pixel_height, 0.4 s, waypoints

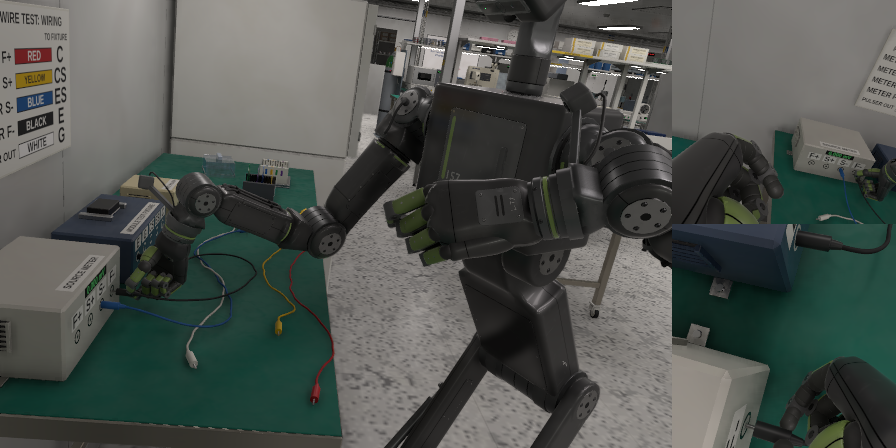R -309 469 886, -45 62 -64, -1 71 70, 0, tips 17 36 106, 19 58 108, 6 45 63, -10 43 56, -22 41 51. L 111 177 576, -35 58 73, 92 8 38, 14, tips 17 -27 107, 18 -67 108, 6 -44 74, -10 -40 66, -21 -39 60. Base. Camera 512, 4 31 95, 99 -13 0

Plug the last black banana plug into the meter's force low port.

R122295045500500500499t503517490i503483489m500500499r500500499l500500499 L413226334500498500501t500500500i500500500m500500500r500500500l500500501 B500500500
